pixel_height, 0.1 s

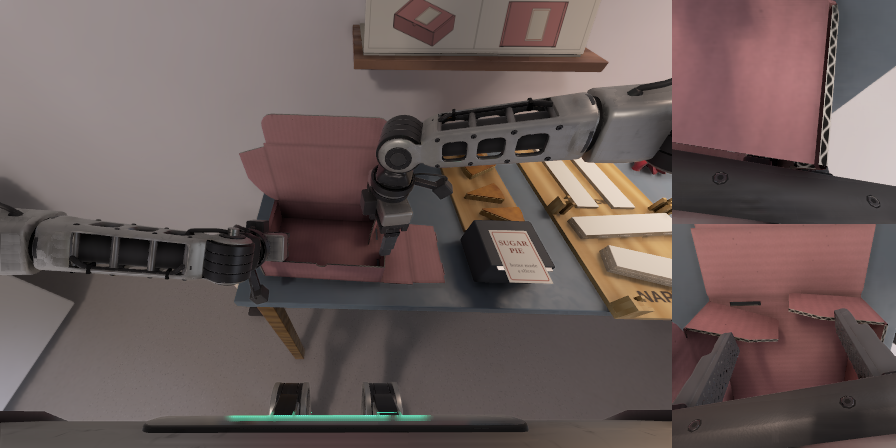R 90 418 298, 0 100 0, 14 0 -99, 81. L -142 462 313, 3 74 67, -100 -1 6, 9. Base. Head 0 53. Camera 489, 0 80 60, 100 0 0

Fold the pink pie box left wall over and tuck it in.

R379234064497500500460 L273237018499499500515 B500500500
